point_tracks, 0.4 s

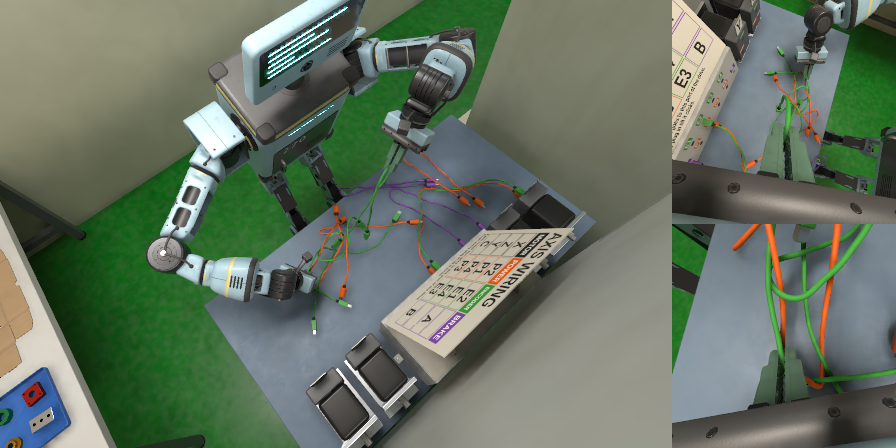R -95 164 1218, 26 -1 97, 90 37 -24, 5. L 136 -144 916, -31 73 61, -73 -59 34, 4. Base. Camera 1198, -7 -43 -90
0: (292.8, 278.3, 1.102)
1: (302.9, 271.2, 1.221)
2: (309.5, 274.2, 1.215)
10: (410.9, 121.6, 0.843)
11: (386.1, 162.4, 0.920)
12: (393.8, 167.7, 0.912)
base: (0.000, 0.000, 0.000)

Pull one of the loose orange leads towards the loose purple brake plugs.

0: (294.7, 277.5, 1.107)
1: (305.2, 270.7, 1.225)
2: (310.7, 273.2, 1.220)
10: (393.2, 130.8, 0.836)
11: (368.4, 171.3, 0.910)
12: (374.4, 176.0, 0.903)
